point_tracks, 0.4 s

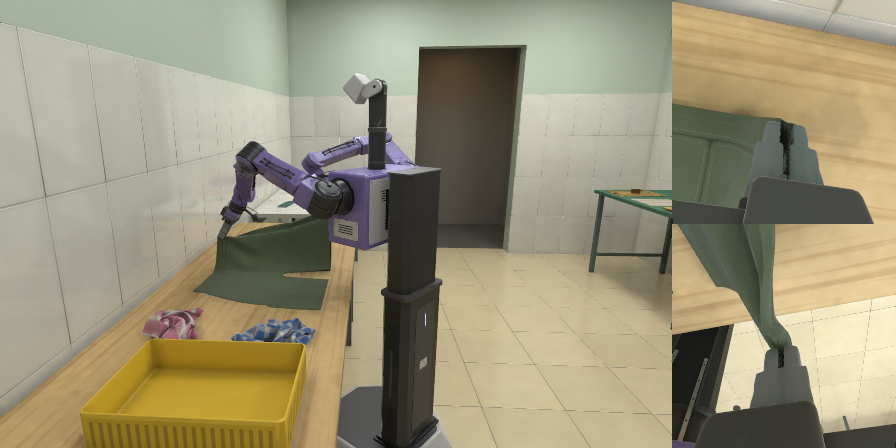R -39 -56 1816, 27 94 21, 7 -24 97, 3. L -476 45 1805, -50 83 24, 7 -24 97, 8. Base. Camera 616, -1 -97 -24
0: (317.8, 182.4, 1.791)
1: (325.5, 210.3, 1.805)
2: (326.0, 209.1, 1.827)
10: (234.1, 209.6, 1.776)
11: (222.5, 232.8, 1.819)
12: (220.3, 234.6, 1.792)
base: (0.000, 0.000, 0.000)

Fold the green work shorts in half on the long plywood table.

0: (315.1, 175.3, 1.696)
1: (323.3, 204.8, 1.710)
2: (323.9, 203.6, 1.733)
10: (229.8, 206.3, 1.722)
11: (217.9, 230.3, 1.764)
12: (215.7, 232.0, 1.738)
